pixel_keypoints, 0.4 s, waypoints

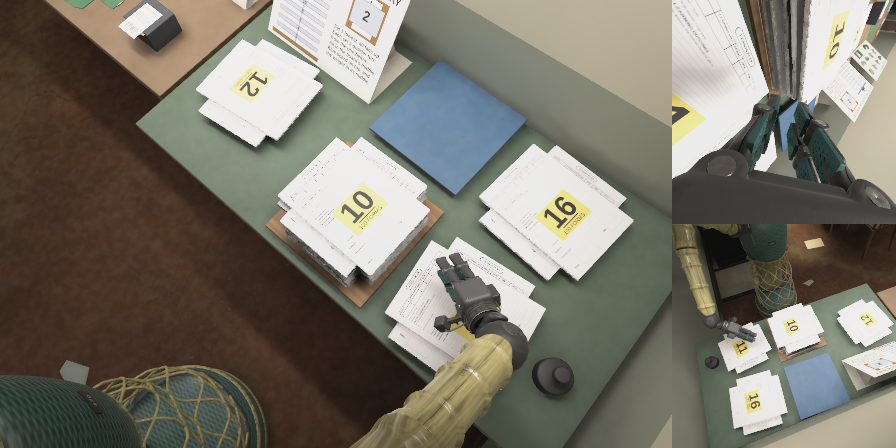R 242 93 1004, -17 -50 85, -22 -82 -53, 22. Base. Camera 1160, -7 -35 -93

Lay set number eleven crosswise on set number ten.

R622650503616601500617587510 B500500500
